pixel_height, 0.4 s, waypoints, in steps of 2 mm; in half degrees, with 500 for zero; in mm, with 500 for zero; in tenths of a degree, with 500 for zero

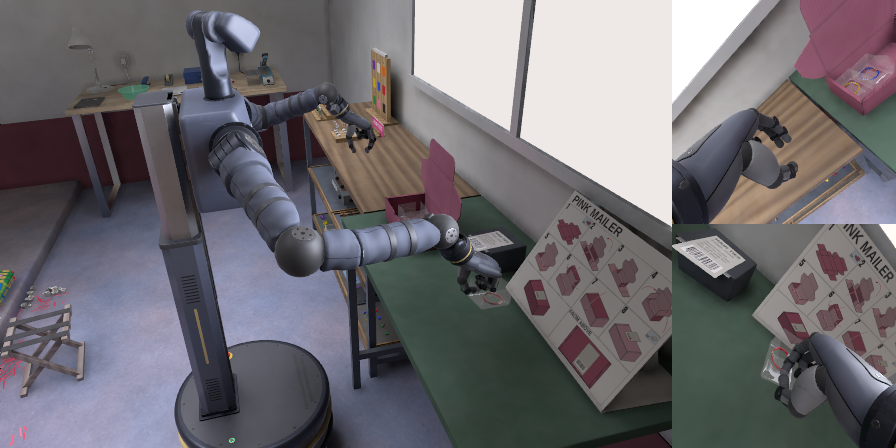R 287 733 986, 0 100 0, 97 0 25, 0, tips 17 38 107, 19 51 108, 7 44 67, -10 41 59, -21 40 53. L 50 629 1706, 0 100 0, -100 0 -7, 29, tips 15 -24 124, 23 -69 125, 7 -69 125, -10 -40 66, -22 -39 59. Base. Camera 1601, -3 47 88, 100 6 0

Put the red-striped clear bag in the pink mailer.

R459265448500500500500t501508496i502492495m500501496r500501498l500501498 L360148486500502500499t500500500i500500500m500500500r500500500l500500500 B500500500
